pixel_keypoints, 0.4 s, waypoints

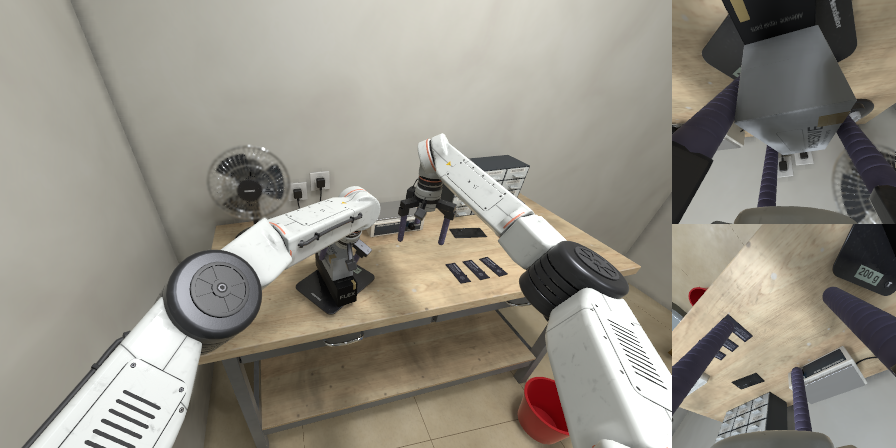R 250 27 849, 0 83 56, -93 21 -31, 116. L 8 87 857, -17 50 85, -93 21 -31, 91. Camera 687, 0 -83 -56

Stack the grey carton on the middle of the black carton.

R589460500600505500563520500 L510513500482550496521534504
